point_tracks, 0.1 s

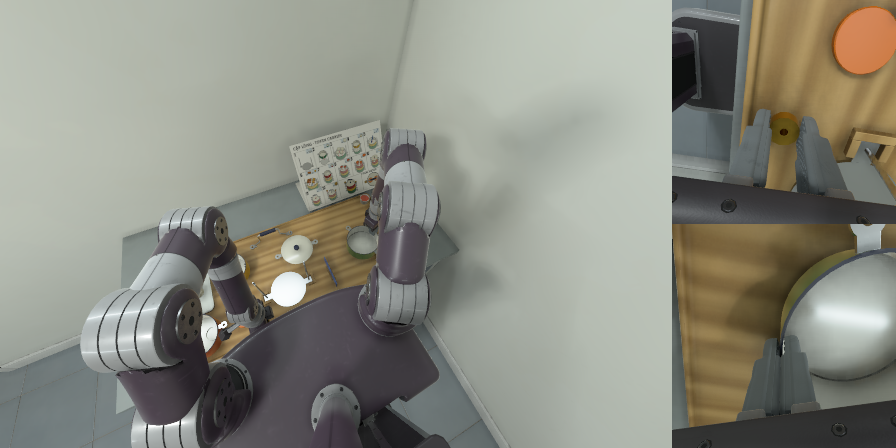R 155 29 960, 0 53 85, -72 59 -37, 4. L -239 335 780, 0 53 85, -41 -77 48, 25. Base. Camera 884, 0 -53 -85
0: (376.5, 213.5, 0.858)
1: (374.1, 228.1, 0.965)
2: (370.3, 231.6, 0.955)
10: (253.8, 315.2, 0.679)
11: (262.8, 315.6, 0.791)
12: (266.3, 328.6, 0.770)
base: (0.000, 0.000, 0.000)

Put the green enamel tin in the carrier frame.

0: (376.7, 213.5, 0.859)
1: (373.9, 228.4, 0.964)
2: (370.7, 231.3, 0.956)
10: (254.0, 316.5, 0.686)
11: (262.9, 317.6, 0.797)
12: (265.9, 328.7, 0.778)
